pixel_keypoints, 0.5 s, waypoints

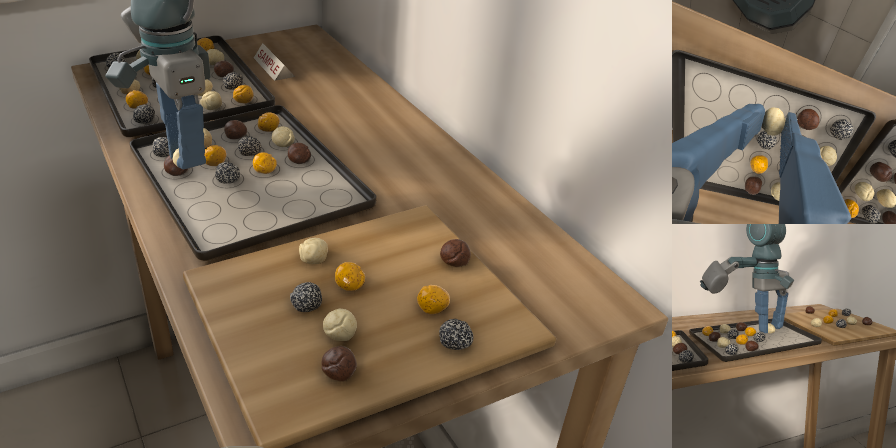R -206 -100 968, -1 81 58, -48 -51 71, 26. Camera 555, 0 -80 -59

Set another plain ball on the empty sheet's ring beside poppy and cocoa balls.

R336281510352413512343393508
